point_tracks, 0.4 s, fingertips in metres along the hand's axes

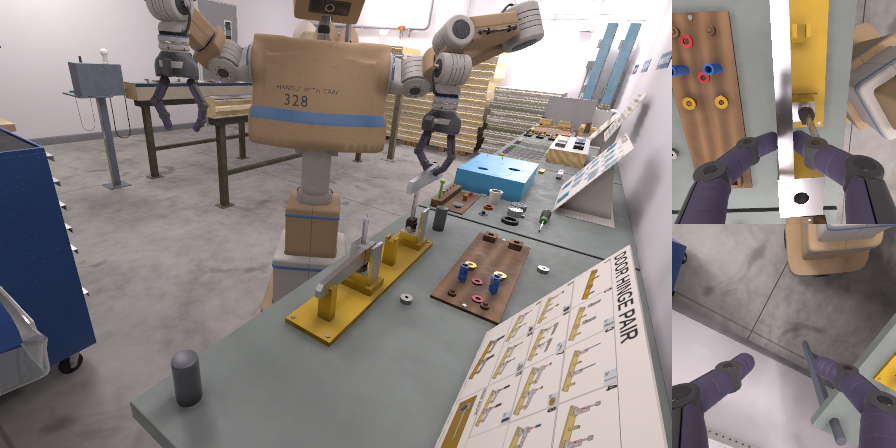R -349 -227 808, -8 91 42, 99 13 -9, 50, tips 0 -33 146, 0 33 147. L 245 -138 907, -8 91 42, -82 -30 49, 6, tips 0 12 145, 0 -10 146. Base. Camera 1311, 8 -90 -42
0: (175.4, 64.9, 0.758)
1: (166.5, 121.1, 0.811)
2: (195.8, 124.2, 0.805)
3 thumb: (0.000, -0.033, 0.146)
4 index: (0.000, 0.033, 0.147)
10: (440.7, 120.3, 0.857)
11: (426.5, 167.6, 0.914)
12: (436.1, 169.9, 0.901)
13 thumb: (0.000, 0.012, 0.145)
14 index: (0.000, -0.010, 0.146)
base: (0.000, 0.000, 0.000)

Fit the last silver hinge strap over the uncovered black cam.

0: (174.4, 66.0, 0.755)
1: (165.7, 122.3, 0.808)
2: (195.0, 125.4, 0.802)
3 thumb: (0.000, -0.034, 0.146)
10: (441.1, 120.1, 0.853)
11: (427.7, 167.9, 0.908)
12: (435.3, 169.6, 0.898)
13 thumb: (0.000, -0.009, 0.134)
14 index: (0.000, 0.020, 0.127)
base: (-0.042, -0.004, 0.000)
